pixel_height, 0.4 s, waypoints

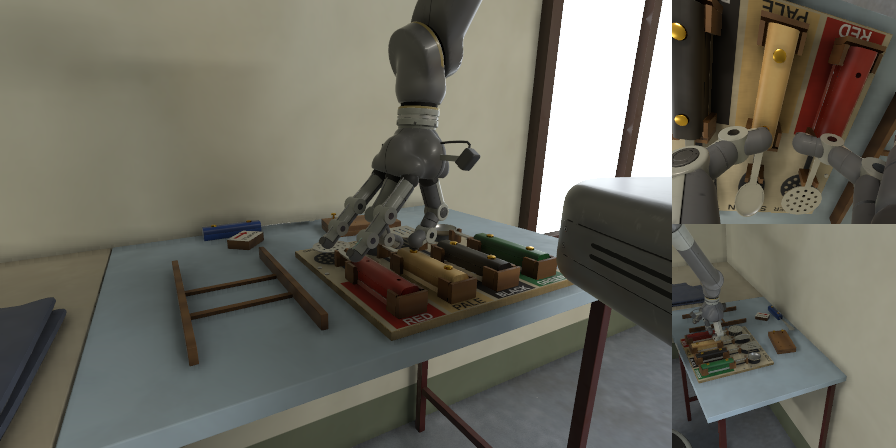R 102 184 555, -8 99 -6, -81 -10 -58, 20, tips 0 -24 163, 30 122 159, 0 19 160, -30 124 157. Camera 248, -1 26 97, 100 2 0

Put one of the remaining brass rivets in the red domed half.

R401239070500500501497t500504495i500503497m500500500r500500500
